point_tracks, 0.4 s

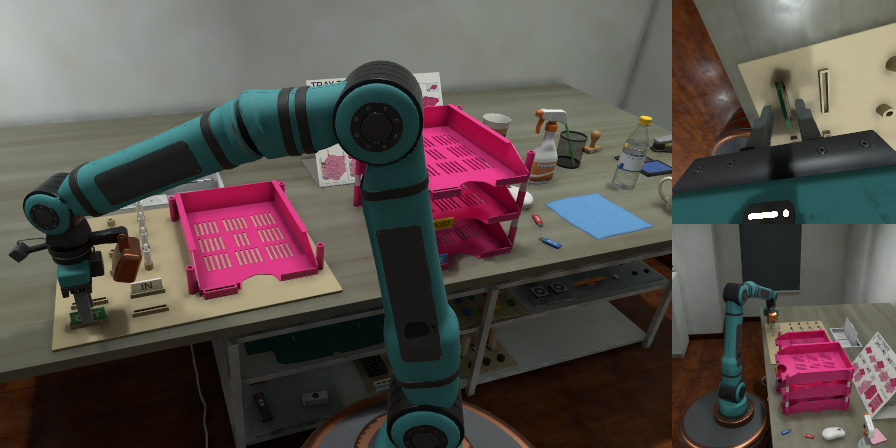R -463 158 1030, -3 86 52, -36 -49 79, 32. Camera 734, 4 -85 -52
0: (71.8, 254.7, 0.968)
1: (85.4, 316.9, 1.009)
2: (85.4, 299.7, 1.050)

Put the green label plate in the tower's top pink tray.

0: (72.9, 257.9, 0.970)
1: (86.4, 314.1, 1.025)
2: (86.4, 307.4, 1.041)
